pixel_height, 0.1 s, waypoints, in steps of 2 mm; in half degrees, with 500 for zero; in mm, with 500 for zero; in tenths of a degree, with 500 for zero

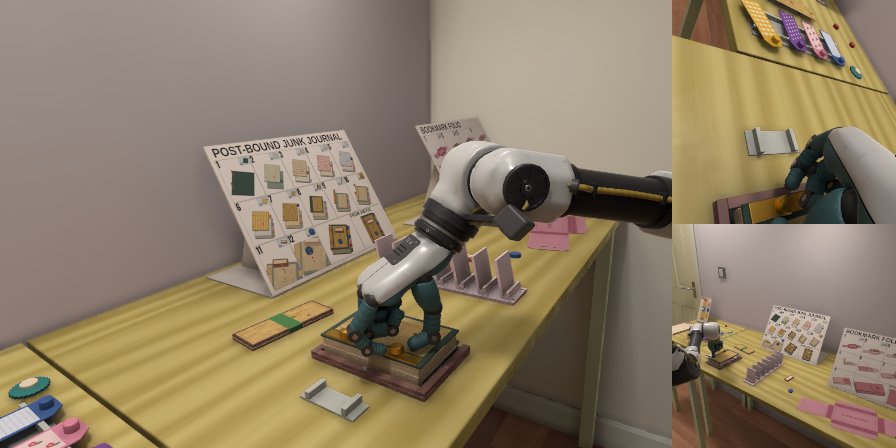R 55 279 471, 0 100 2, -98 0 -20, 13, tips 17 27 107, 18 67 108, 6 43 74, -10 40 66, -22 39 60. Base. Camera 1092, -1 25 97, 100 5 0

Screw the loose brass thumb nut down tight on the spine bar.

R394354407498403499501t500500500i500501500m500500500r500500500l500500500 B500500500
